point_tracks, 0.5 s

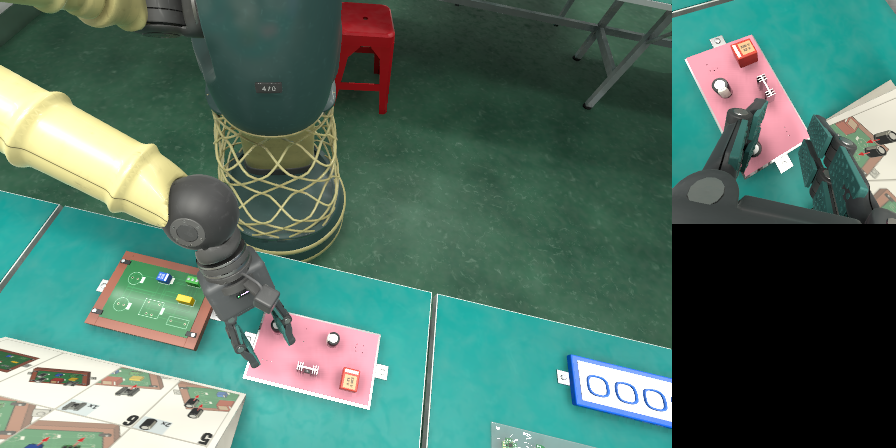R -107 173 525, 21 81 55, -83 45 -33, 47. Camera 1429, 8 -49 -87
0: (235.2, 280.1, 0.459)
1: (284.0, 324.6, 0.536)
2: (244.5, 349.0, 0.514)

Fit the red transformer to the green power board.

0: (283.2, 330.8, 0.448)
1: (345.1, 344.0, 0.529)
2: (328.1, 388.6, 0.497)
